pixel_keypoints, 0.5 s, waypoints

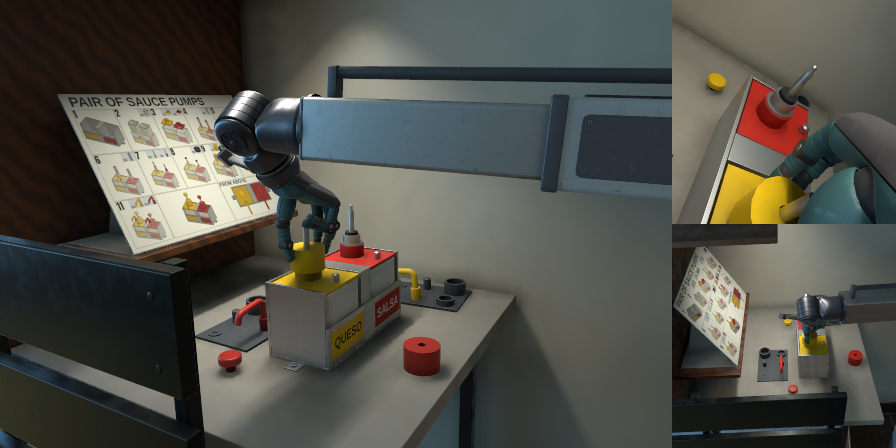R -45 39 830, 1 97 23, 75 -16 65, 45, tips 14 14 122, 24 74 123, 7 75 123, -8 28 69, -16 30 59. Base. Camera 388, -3 -98 -22

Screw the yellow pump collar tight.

R468423500457539509484531489t502522495i498486497m500487496r500500495l500501498 B500500500
